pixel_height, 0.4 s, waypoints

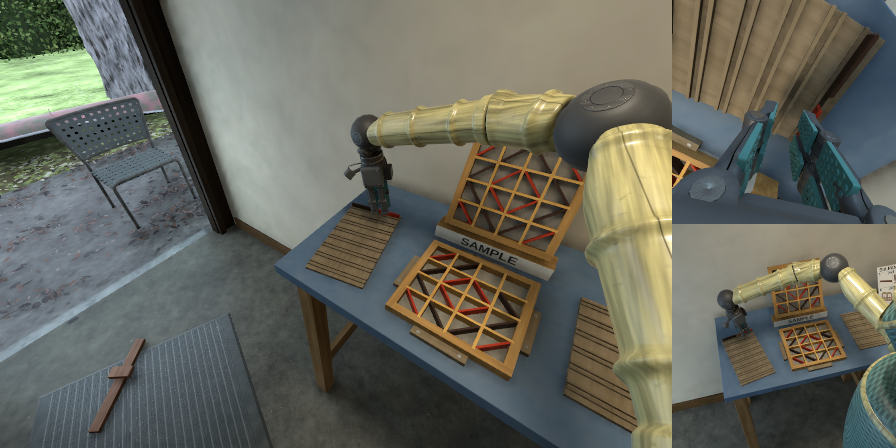R 113 535 724, 19 98 -7, 30 1 96, 26. Base. Camera 608, -3 64 77, 100 4 0

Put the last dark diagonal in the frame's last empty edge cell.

R361194068501519500500 B500500500
